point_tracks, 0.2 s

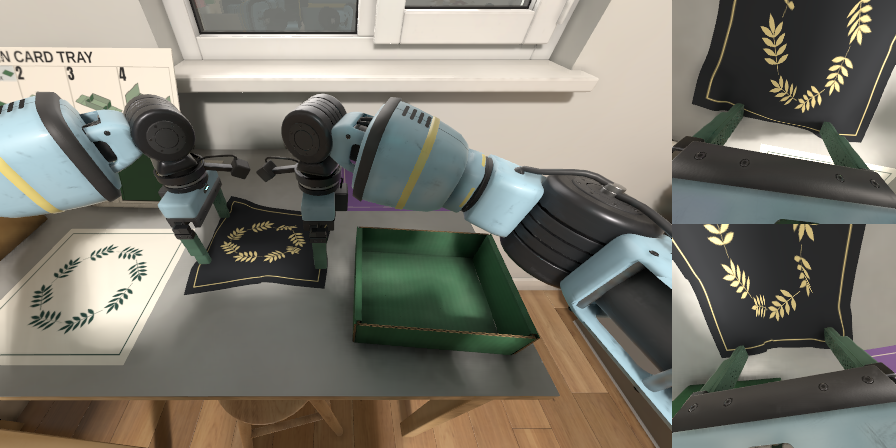R -26 25 478, 0 72 69, 0 -69 72, 107. L -234 18 489, 0 70 72, 1 72 -70, 107. Base. Head 0 46. Camera 1155, 0 -70 -72
0: (318.2, 183.4, 0.395)
1: (319.7, 263.8, 0.432)
2: (322.1, 213.9, 0.524)
10: (186.8, 181.1, 0.403)
11: (201.2, 259.2, 0.444)
12: (223.0, 209.7, 0.533)
base: (0.000, 0.000, 0.000)
head: (-0.001, 0.799)

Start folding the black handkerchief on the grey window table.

0: (318.2, 184.2, 0.403)
1: (320.2, 264.5, 0.434)
2: (322.7, 216.5, 0.531)
10: (186.5, 185.3, 0.405)
11: (200.7, 262.7, 0.446)
12: (222.6, 212.6, 0.535)
